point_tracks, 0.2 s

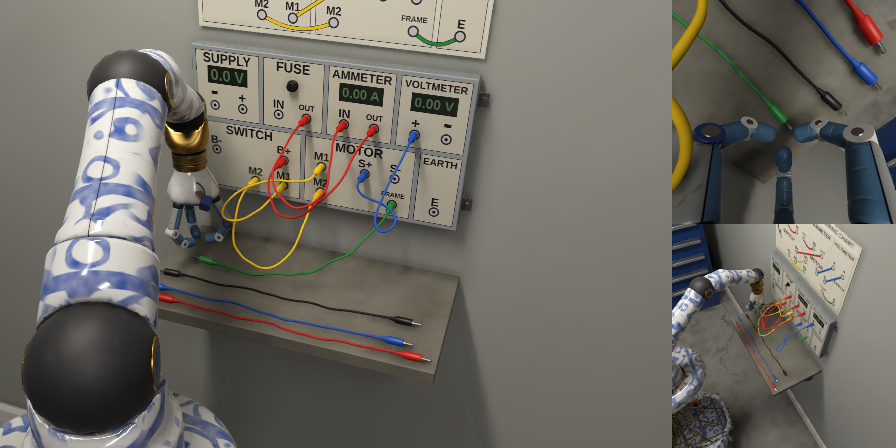R -253 33 1177, 0 90 44, -100 -3 8, 22, tips 0 -19 132, 16 10 132, -16 9 133. Base. Camera 1456, 5 -88 -47
0: (191.4, 180.9, 1.124)
1: (209.3, 241.3, 1.176)
2: (187.1, 240.5, 1.179)
3: (0.000, -0.019, 0.132)
4: (0.016, 0.010, 0.132)
5: (-0.016, 0.009, 0.133)
base: (0.000, 0.000, 0.000)

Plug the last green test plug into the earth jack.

0: (194.3, 180.2, 1.128)
1: (212.1, 240.3, 1.180)
2: (190.0, 239.5, 1.183)
